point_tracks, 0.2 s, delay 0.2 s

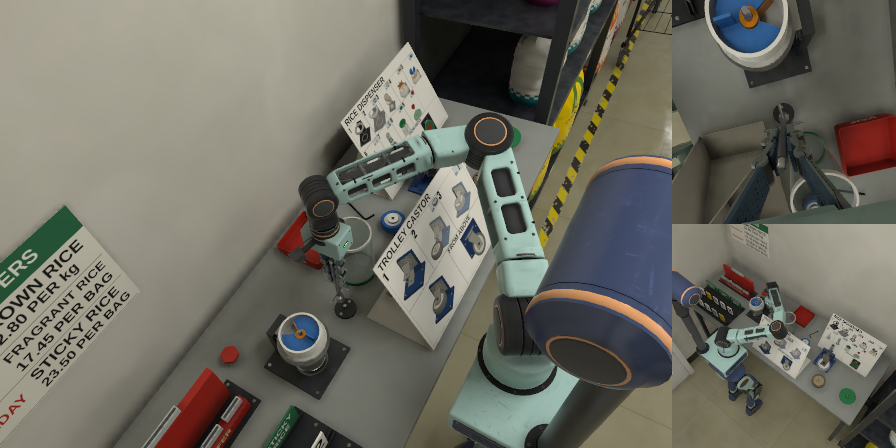R 0 122 1199, 12 63 77, -84 -34 41, 10. Base. Camera 2046, -13 -61 -78
0: (328.1, 244.1, 1.107)
1: (340.1, 276.1, 1.193)
2: (329.6, 271.4, 1.206)
base: (0.000, 0.000, 0.000)

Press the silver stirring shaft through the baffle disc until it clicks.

0: (303.3, 241.8, 1.025)
1: (316.5, 275.5, 1.113)
2: (308.8, 271.9, 1.122)
